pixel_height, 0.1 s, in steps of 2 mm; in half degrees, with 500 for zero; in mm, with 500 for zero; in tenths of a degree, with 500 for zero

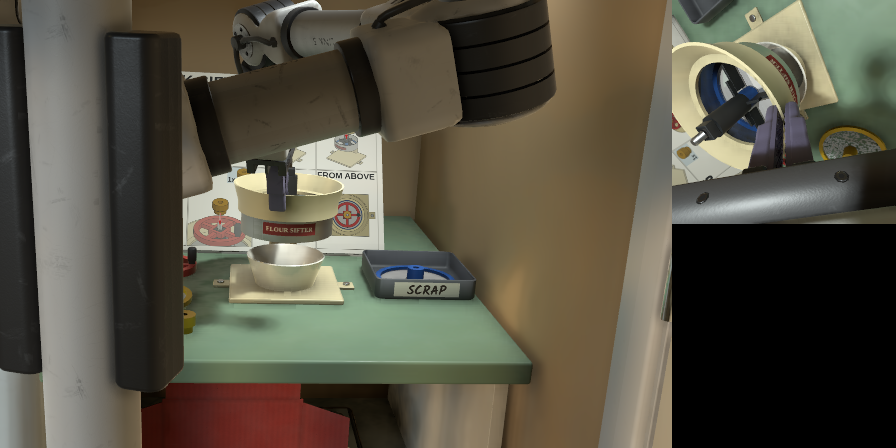R -60 221 987, 5 91 40, -11 41 -91, 5. Base. Camera 1221, 1 25 97, 100 -6 0

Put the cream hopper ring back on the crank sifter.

R277200498499500500525 B500500500
